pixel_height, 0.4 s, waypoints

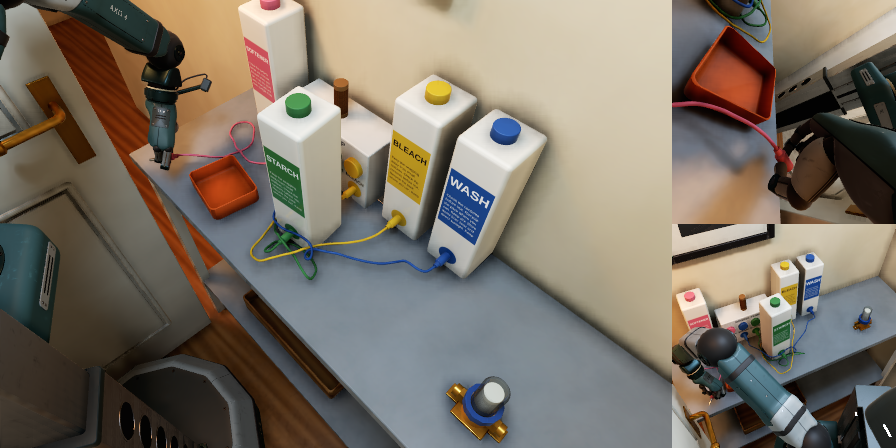R -388 715 716, -27 96 7, 2 8 -100, 3, tips 18 34 106, 19 59 108, 7 45 62. Base. Camera 760, -1 80 60, 100 1 0

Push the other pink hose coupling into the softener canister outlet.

R167147067522457523497t501507497i501491495m500500501 B500500500
